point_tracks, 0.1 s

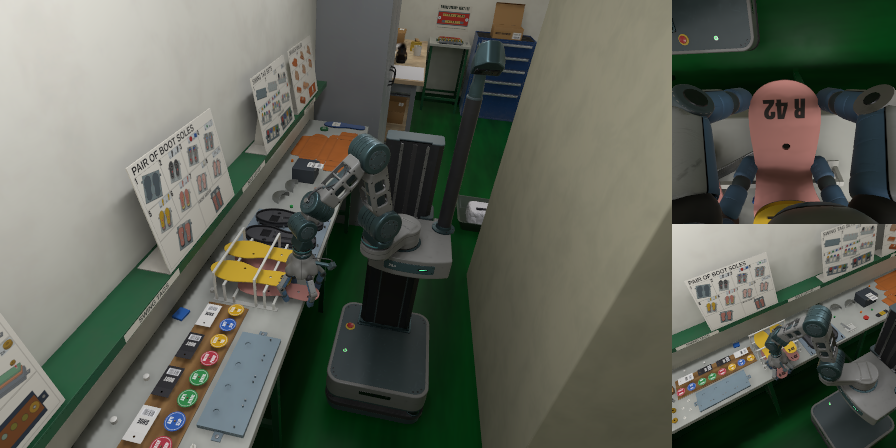R -113 223 1382, -5 82 57, -85 26 -46, 91, tips 0 -55 157, 55 0 158, 0 55 158, -55 0 158. Base. Camera 1855, 5 -82 -56
0: (301.1, 262.6, 1.314)
1: (315.5, 285.1, 1.407)
2: (285.5, 296.3, 1.356)
3: (0.000, -0.055, 0.157)
4: (0.055, 0.000, 0.158)
5: (0.000, 0.055, 0.158)
6: (-0.055, 0.000, 0.158)
base: (0.000, 0.000, 0.000)

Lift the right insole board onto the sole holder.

0: (305.8, 260.4, 1.304)
1: (318.0, 283.9, 1.394)
2: (292.1, 293.6, 1.350)
3: (0.000, -0.051, 0.157)
4: (0.047, 0.000, 0.157)
5: (0.000, 0.047, 0.157)
6: (-0.048, 0.000, 0.157)
